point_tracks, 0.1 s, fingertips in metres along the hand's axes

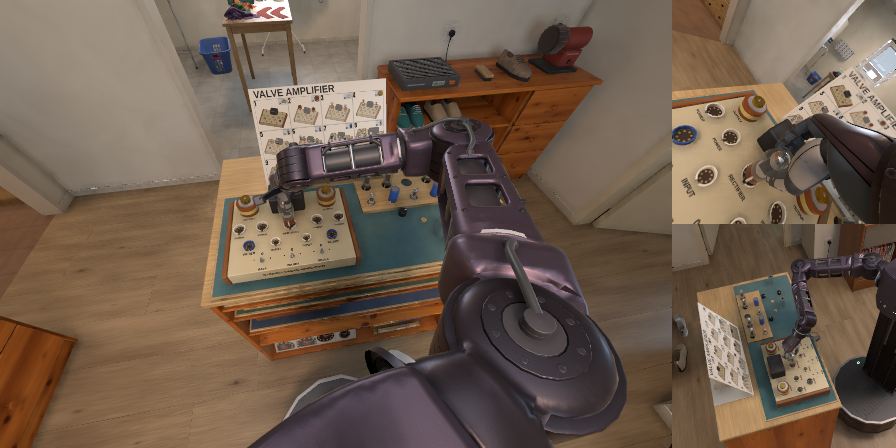R -127 -52 624, 0 60 80, -50 -69 52, 27, tips 13 20 104, 20 59 106, 6 60 105, -9 35 47, -18 35 43. Base. Head -35 53. Camera 614, 0 -61 -80
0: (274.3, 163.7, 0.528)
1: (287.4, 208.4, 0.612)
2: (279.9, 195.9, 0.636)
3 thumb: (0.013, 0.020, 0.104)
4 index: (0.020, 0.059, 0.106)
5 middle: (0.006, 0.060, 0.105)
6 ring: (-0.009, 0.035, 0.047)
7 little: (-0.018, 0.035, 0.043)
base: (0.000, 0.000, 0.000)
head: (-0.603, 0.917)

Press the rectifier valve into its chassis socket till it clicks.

0: (275.7, 166.0, 0.531)
1: (287.0, 207.8, 0.619)
2: (281.8, 199.1, 0.636)
3 thumb: (0.015, 0.039, 0.098)
4 index: (0.019, 0.049, 0.103)
5 middle: (0.005, 0.050, 0.102)
